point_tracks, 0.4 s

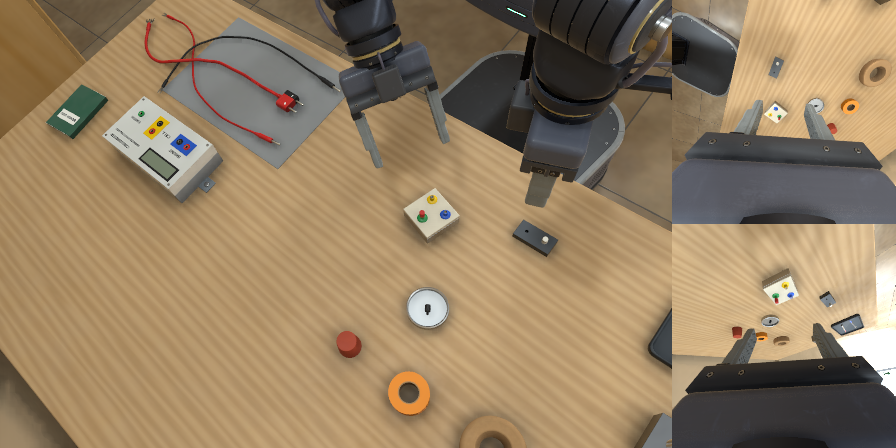R 98 -105 703, 37 83 42, 93 -33 -15, 82. L 221 -59 557, 18 43 89, -35 87 -35, 60. Camera 1519, -17 -43 -89
0: (378.5, 58.3, 0.653)
1: (372.4, 158.0, 0.711)
2: (444.9, 130.8, 0.695)
10: (567.8, 94.8, 0.450)
11: (535.0, 199.7, 0.543)
12: (551.0, 137.0, 0.571)

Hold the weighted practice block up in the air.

0: (375.3, 93.7, 0.702)
1: (383.5, 189.5, 0.732)
2: (445.5, 152.6, 0.737)
10: (546.2, 127.4, 0.462)
11: (509.3, 218.2, 0.559)
12: (542.3, 168.3, 0.577)
